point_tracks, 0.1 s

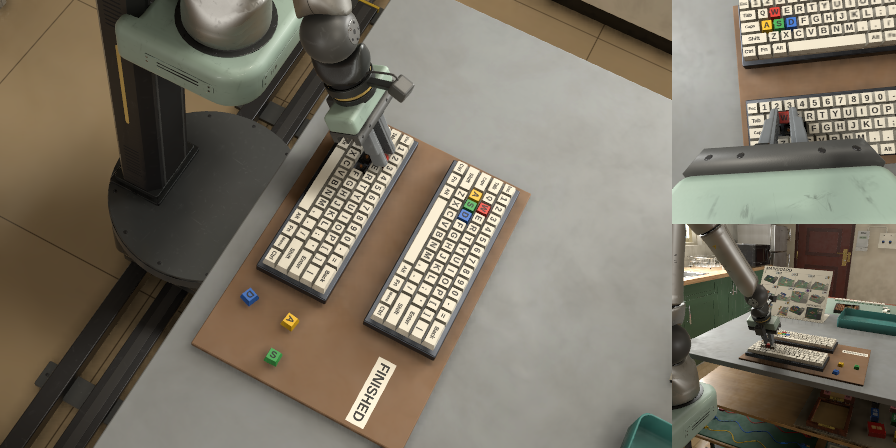R 67 -103 1513, 34 64 69, -47 75 -47, 14. Camera 2166, 10 -48 -87
0: (354.4, 90.3, 1.430)
1: (386.9, 142.5, 1.521)
2: (376.1, 159.8, 1.505)

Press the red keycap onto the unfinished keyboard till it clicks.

0: (354.6, 90.6, 1.430)
1: (386.4, 143.8, 1.520)
2: (376.9, 159.1, 1.506)
